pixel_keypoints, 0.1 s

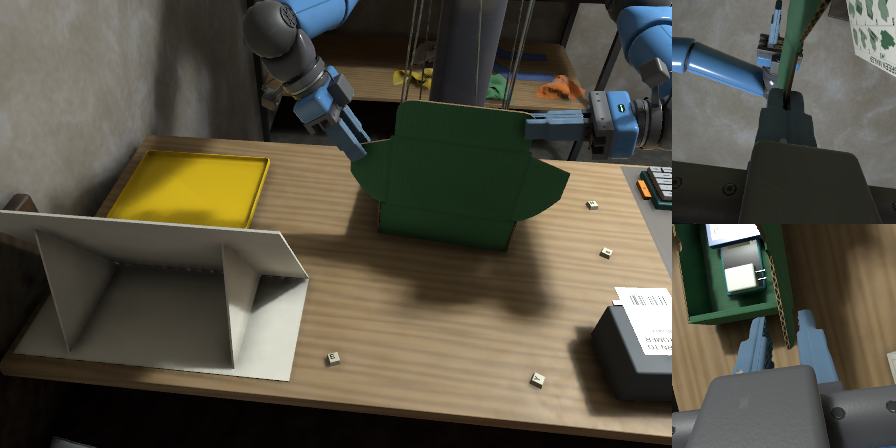R 34 -126 831, 57 65 50, -22 71 -67, 24. L 282 -139 735, -96 -3 29, -22 71 -67, 3. Base. Camera 683, 0 -71 -70

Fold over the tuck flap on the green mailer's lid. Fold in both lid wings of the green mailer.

R476295500522376491519388510 L789350500696360502695347498 B500500500
